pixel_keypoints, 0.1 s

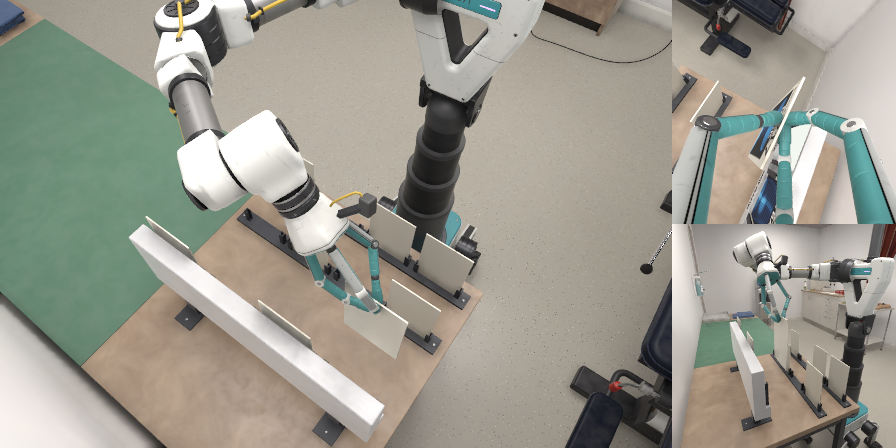R 55 119 754, 49 71 50, -59 69 -41, 0, tips 0 -8 199, 4 3 199, -4 3 199. Base. Camera 1103, 0 -51 -86

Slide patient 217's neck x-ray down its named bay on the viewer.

R483579453531652457520672454t500510497i489493495m513492494 B500500500
